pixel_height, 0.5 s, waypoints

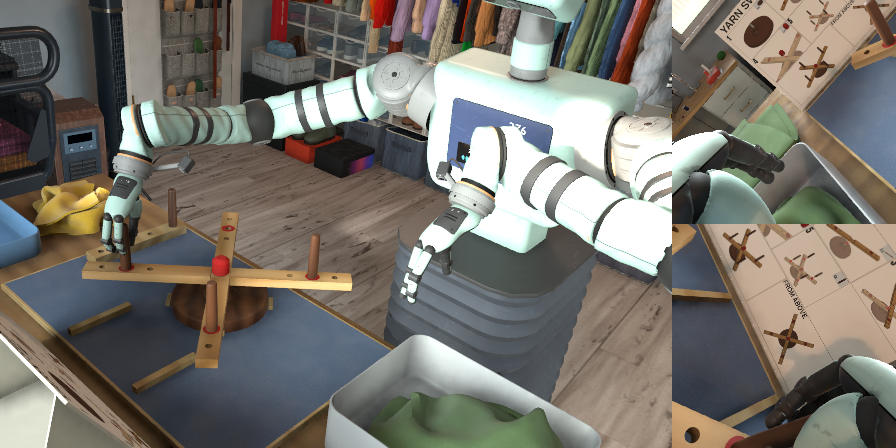R -303 553 919, -2 100 5, -30 4 -95, 14, tips 13 25 105, 18 53 105, 3 52 106. L 177 474 755, 0 100 0, 67 0 74, 81, tips 13 10 103, 18 -89 104, 3 -90 105. Base. Camera 678, 4 46 89, 100 -9 0

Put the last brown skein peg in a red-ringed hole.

R124234144500500500523t500489499i500511500m500512499
